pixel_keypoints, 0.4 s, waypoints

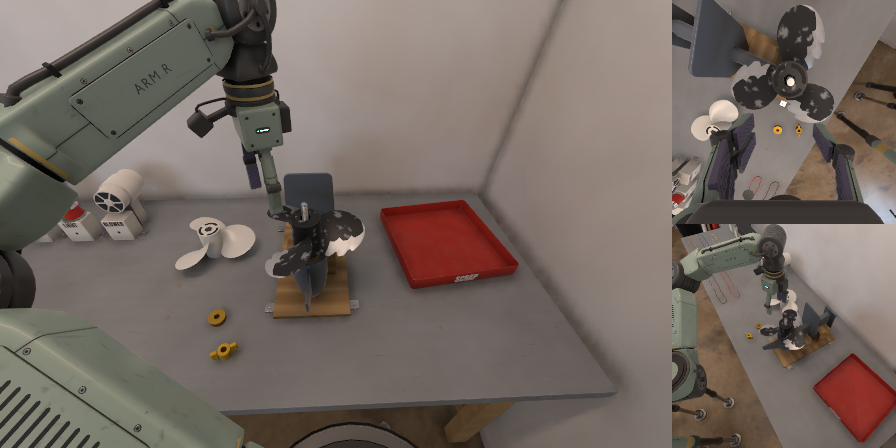R -113 -55 469, -1 75 66, 43 60 -68, 74. Base. Head 9 41. Camera 596, 0 -75 -66

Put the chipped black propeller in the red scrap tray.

R460369583458444566476486575 B500500500 E500500
